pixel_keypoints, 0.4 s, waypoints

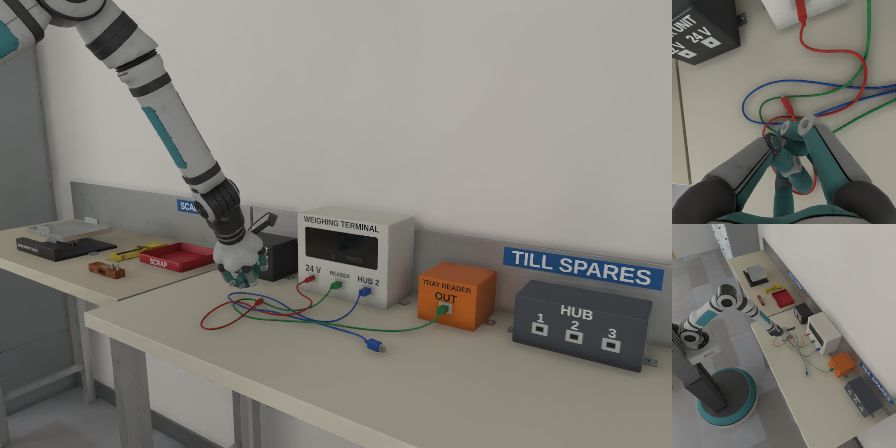R -192 126 1132, 13 69 71, -18 72 -67, 13, tips 0 31 94, -7 0 129, 5 -1 141, -5 6 144, 17 6 111. Base. Camera 438, 0 -98 -21

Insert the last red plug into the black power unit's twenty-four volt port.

R403542498418588496415601500t500498507i489506484m492498496r508490491l501500499 B500500500
